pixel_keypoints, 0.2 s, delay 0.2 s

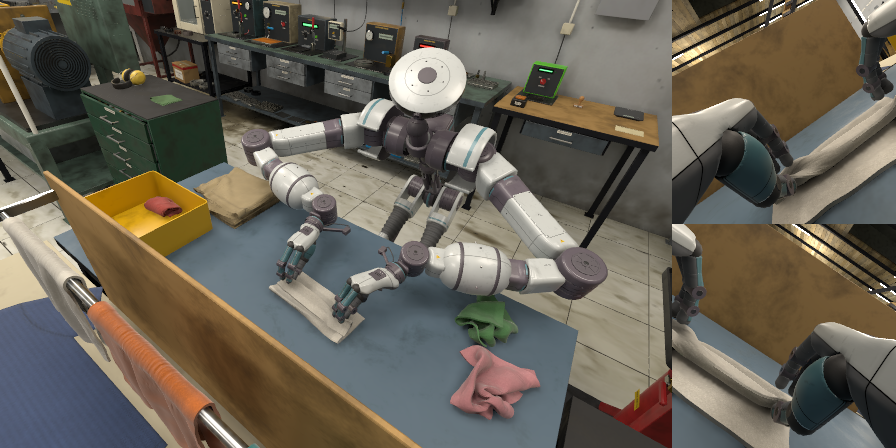R -137 159 1067, -35 94 5, -36 -9 -93, 19, tips 21 38 153, 30 77 155, 6 77 154. L 20 247 965, -53 83 18, 61 22 76, 13, tips 21 -41 154, 30 -75 155, 6 -75 154. Base. Camera 825, 5 -79 -61

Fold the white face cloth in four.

R467521495457575500449576489t500494500i500507500m500508500 L529579496510632500501630492t500506500i500494500m500494500 B500500500
